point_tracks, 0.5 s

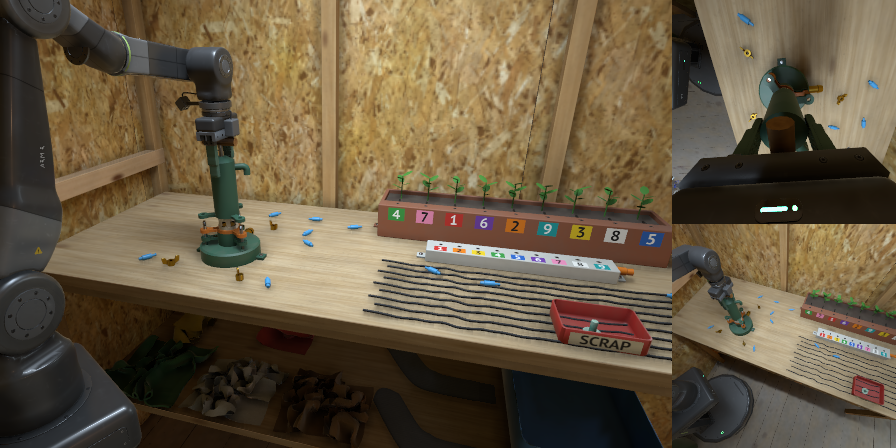R -265 -130 995, 0 92 38, 25 -37 89, 58. Base. Camera 1341, 0 -93 -38
0: (215.8, 114.6, 0.949)
1: (213.0, 171.5, 0.960)
2: (229.4, 163.1, 1.029)
base: (0.000, 0.000, 0.000)

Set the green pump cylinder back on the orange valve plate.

0: (216.0, 119.2, 0.952)
1: (214.6, 175.2, 0.969)
2: (228.3, 167.8, 1.027)
